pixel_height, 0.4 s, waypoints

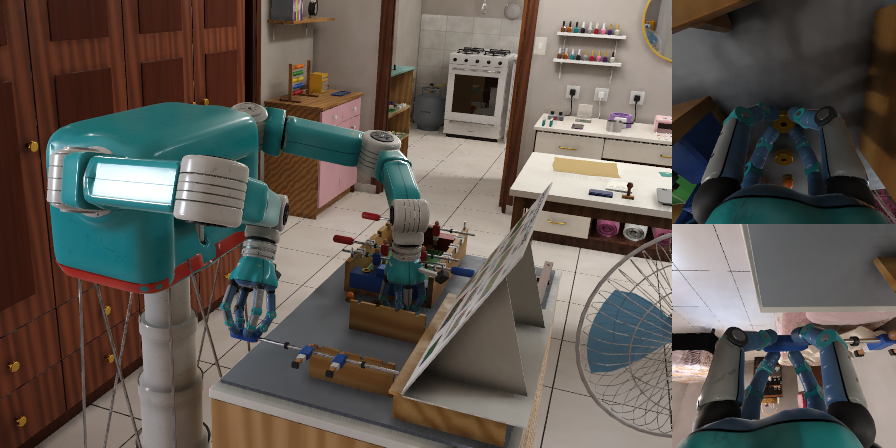R -136 579 1074, -13 86 -49, 45 -39 -80, 21, tips 0 -19 121, 20 0 123, 0 16 123, -15 0 122. L 165 652 1317, 0 100 1, 13 1 -99, 18, tips 0 15 123, 16 0 122, 0 -16 123, -16 0 123. Base. Camera 675, 1 33 94, 100 -4 0

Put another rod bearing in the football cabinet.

R244329096500500500485t500523486i462501471m500464470r533501472 L400310023500500500508t500505500i504500500m500496500r495500500 B500500500
